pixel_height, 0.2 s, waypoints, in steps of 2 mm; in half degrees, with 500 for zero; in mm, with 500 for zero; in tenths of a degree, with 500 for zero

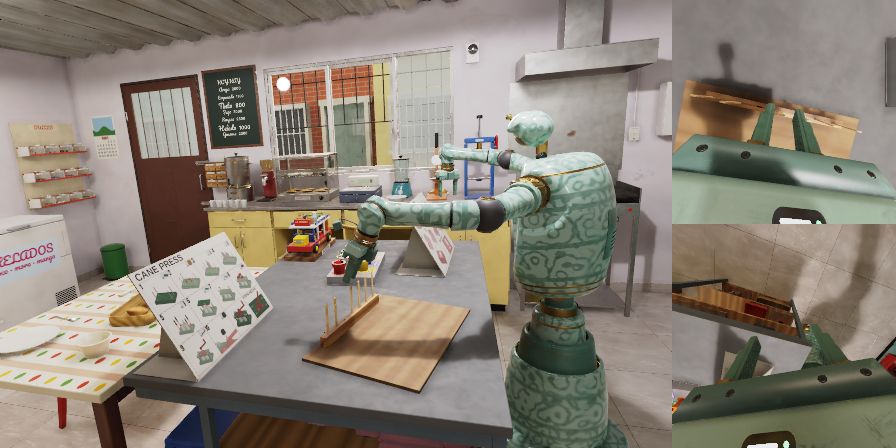R 557 335 2095, 0 100 0, 97 0 24, 69. L 13 399 1112, -36 91 22, 50 -1 86, 27. Base. Camera 1413, -1 21 98, 100 7 0

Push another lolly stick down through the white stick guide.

R447193538500500500500 L349281498500499500500 B500500500
